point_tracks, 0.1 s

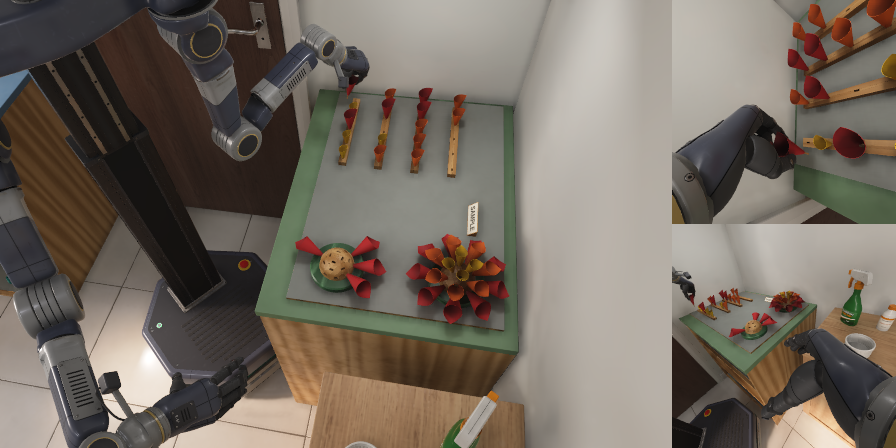R -233 269 909, -1 -17 99, 98 -21 -3, 96, tips 15 -12 123, 21 106 124, 4 106 125, -13 107 122, -28 104 102. L 43 -401 1412, -12 30 95, -91 34 -22, 11, tips 15 -28 124, 15 -63 125, 7 -44 66, -10 -41 58, -21 -40 53. Base. Camera 1066, -5 -56 -83
0: (189.0, 404.8, 0.791)
1: (176.7, 376.4, 0.911)
2: (238.3, 363.7, 0.908)
3: (0.015, -0.012, 0.123)
4: (0.021, 0.106, 0.124)
5: (0.004, 0.106, 0.125)
6: (-0.013, 0.107, 0.122)
7: (-0.028, 0.104, 0.102)
10: (357.0, 55.8, 1.299)
11: (345.3, 83.4, 1.409)
12: (355.1, 80.4, 1.416)
13: (0.015, -0.028, 0.124)
14: (0.015, -0.063, 0.125)
15: (0.007, -0.044, 0.066)
16: (-0.010, -0.041, 0.058)
17: (-0.021, -0.040, 0.053)
base: (0.000, 0.000, 0.000)

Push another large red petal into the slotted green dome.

0: (188.9, 404.8, 0.791)
1: (176.8, 376.4, 0.911)
2: (238.2, 363.6, 0.908)
10: (353.7, 63.0, 1.272)
11: (343.5, 85.3, 1.387)
12: (350.3, 83.9, 1.391)
13: (0.016, -0.035, 0.122)
14: (0.016, -0.056, 0.123)
15: (0.007, -0.044, 0.064)
17: (-0.021, -0.040, 0.052)
